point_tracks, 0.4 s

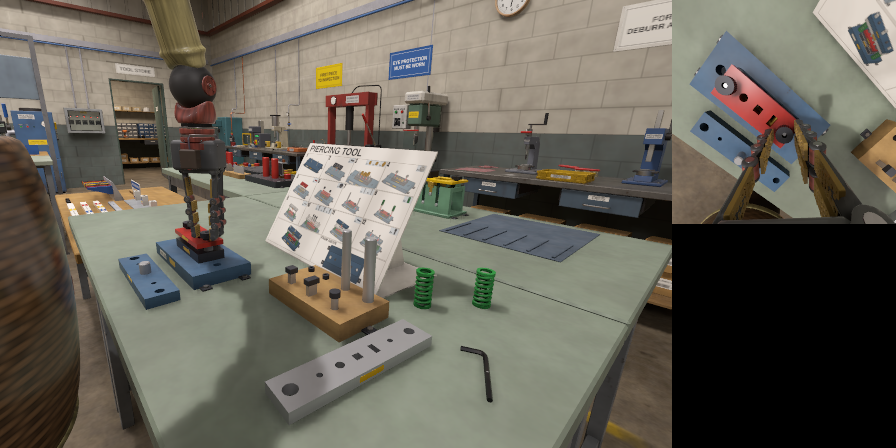R -273 8 709, -2 96 27, 100 4 -8, 33. Base. Camera 1178, 2 -96 -26
0: (199.8, 169.4, 0.677)
1: (192.9, 226.3, 0.712)
2: (217.1, 227.3, 0.707)
base: (0.000, 0.000, 0.000)

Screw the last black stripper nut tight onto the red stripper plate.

0: (200.3, 169.6, 0.678)
1: (192.1, 228.8, 0.695)
2: (218.0, 225.1, 0.725)
